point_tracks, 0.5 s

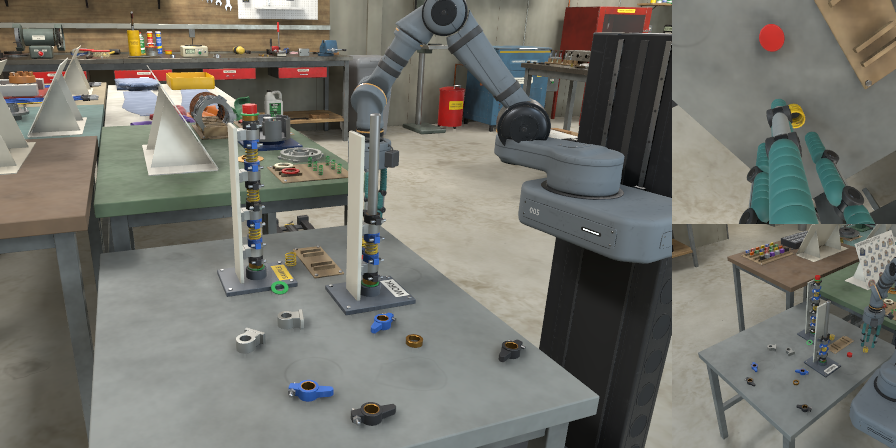R 77 -6 1375, 0 95 32, -90 13 -41, 45. Base. Camera 529, 1 -94 -34
0: (367.9, 172.1, 1.336)
1: (378.5, 218.6, 1.388)
2: (354.8, 222.1, 1.361)
base: (0.000, 0.000, 0.000)

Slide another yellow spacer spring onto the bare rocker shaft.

0: (366.8, 173.1, 1.346)
1: (377.2, 218.9, 1.400)
2: (353.6, 222.6, 1.373)
